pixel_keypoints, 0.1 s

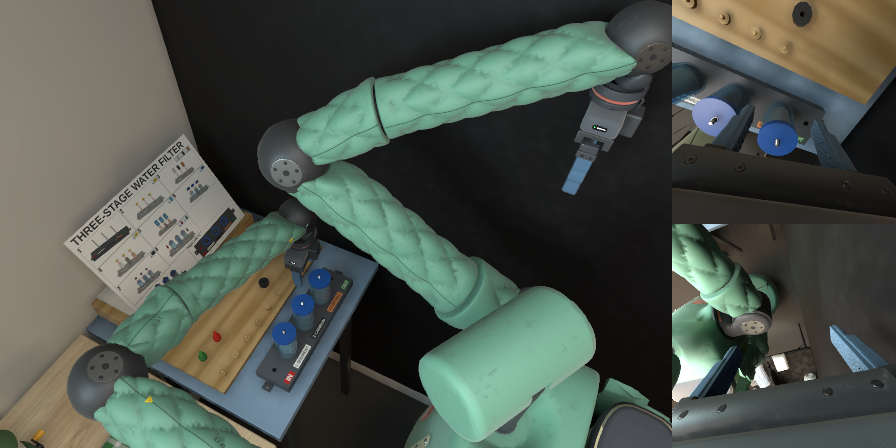R 387 -98 770, 2 64 77, 51 -66 54, 110. L -83 117 1259, 2 64 77, 29 -74 61, 71. Base. Camera 2059, -2 -64 -77

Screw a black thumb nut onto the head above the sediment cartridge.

R772311500732444500751371500 L447526523454547522447590520 B500500500
